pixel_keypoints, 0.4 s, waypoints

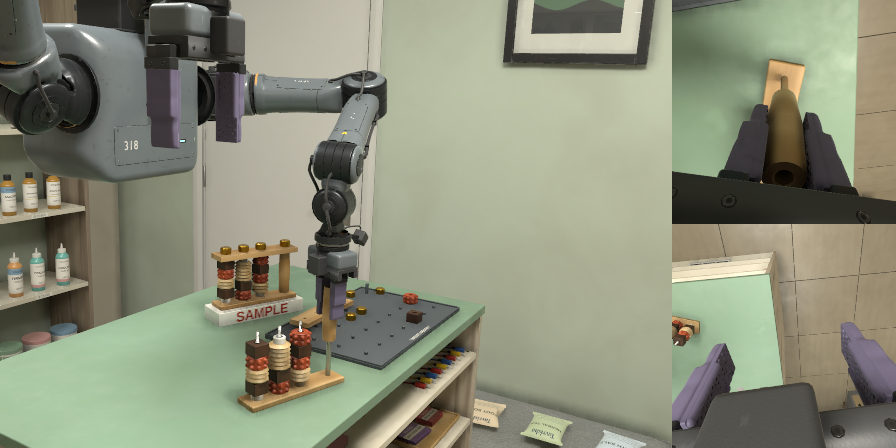R -141 -94 669, -4 98 20, -43 17 -89, 94. L -12 166 1252, -4 98 20, 64 18 -74, 29. Base. Camera 563, 4 -98 -20

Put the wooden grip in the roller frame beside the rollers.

R363182500 L494581510495671518488666501 B501500500
